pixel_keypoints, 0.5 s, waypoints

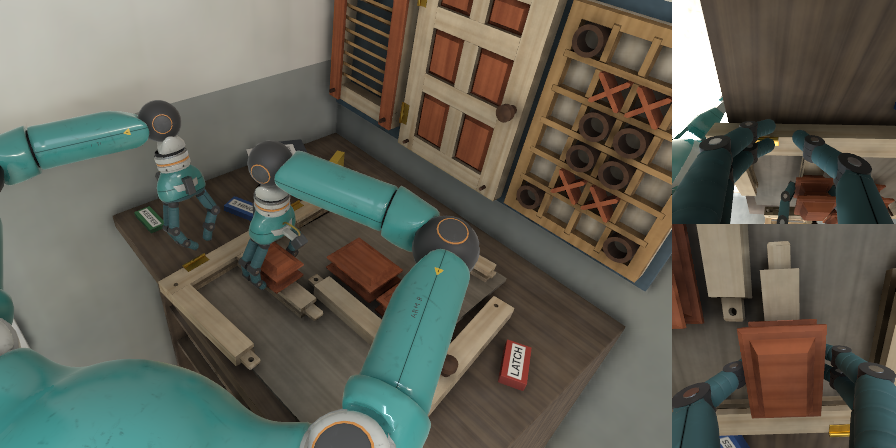R -115 83 951, -5 76 65, -68 44 -58, 62, tips 0 -39 145, 12 40 147, -12 40 146. L -269 26 996, 18 89 43, 72 -41 56, 18, tips 0 18 146, 12 -17 147, -12 -17 147. Base. Camera 742, 6 -76 -65

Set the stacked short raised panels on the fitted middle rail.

R436491500457546505418584495t500491500i500507500m500507500 L344434500372511502353526499t500500500i500500500 B500500500
